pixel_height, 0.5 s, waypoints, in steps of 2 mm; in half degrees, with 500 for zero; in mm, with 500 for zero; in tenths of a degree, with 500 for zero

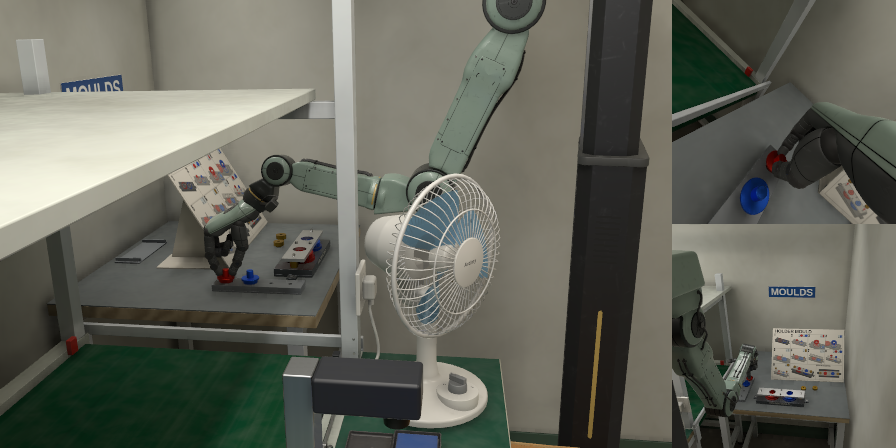R -271 524 1485, -6 100 0, -100 -6 -3, 2, tips 20 40 148, 22 70 150, 8 52 85, -13 49 76. Base. Camera 1371, -1 27 96, 100 3 0

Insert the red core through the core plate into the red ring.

R232250442499500498498t501511497i502489497m500500493r500501495 B500500500
